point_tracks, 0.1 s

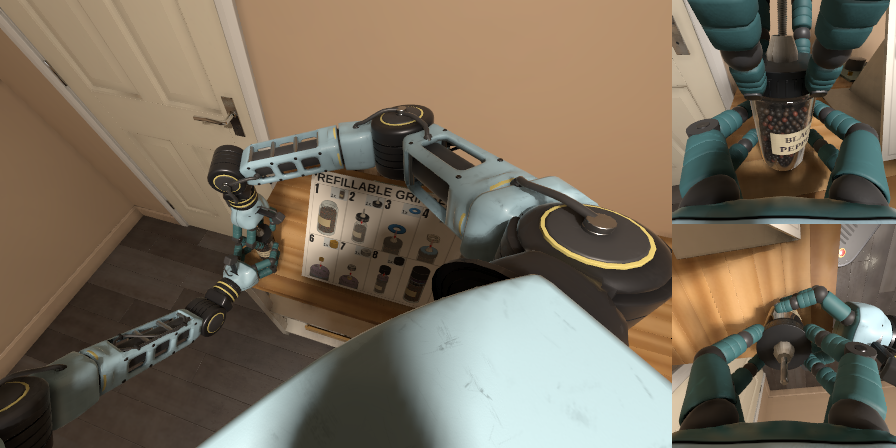R -191 23 656, 0 55 84, -39 77 -50, 38, tips 19 -27 130, 19 27 130, -19 28 130, -19 -28 130. L -192 61 709, 44 -64 63, 90 37 -24, 49, tips 19 31 130, 19 -34 131, -19 -34 131, -19 32 131. Base. Head -35 57. Camera 1556, 0 -55 -84
0: (245.3, 203.1, 0.556)
1: (265.3, 223.4, 0.671)
2: (252.8, 241.6, 0.642)
3: (0.019, -0.027, 0.130)
4: (0.019, 0.027, 0.130)
5: (-0.019, 0.028, 0.130)
6: (-0.019, -0.028, 0.130)
10: (234.8, 279.6, 0.634)
11: (275.3, 250.3, 0.701)
12: (254.3, 240.3, 0.717)
13: (0.019, 0.031, 0.130)
14: (0.019, -0.034, 0.131)
15: (-0.019, -0.034, 0.131)
16: (-0.019, 0.032, 0.131)
base: (0.000, 0.000, 0.000)
head: (-0.605, 0.992)

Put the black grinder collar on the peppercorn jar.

0: (245.6, 203.8, 0.559)
1: (266.9, 228.4, 0.667)
2: (251.6, 237.1, 0.653)
3: (0.018, 0.004, 0.118)
4: (0.022, -0.019, 0.102)
5: (-0.016, -0.019, 0.102)
6: (-0.016, 0.019, 0.102)
10: (235.4, 279.6, 0.636)
11: (273.6, 249.3, 0.704)
12: (257.1, 241.4, 0.717)
13: (0.019, -0.001, 0.118)
14: (0.019, 0.017, 0.104)
15: (-0.019, 0.018, 0.104)
16: (-0.019, -0.017, 0.104)
head: (-0.603, 0.991)
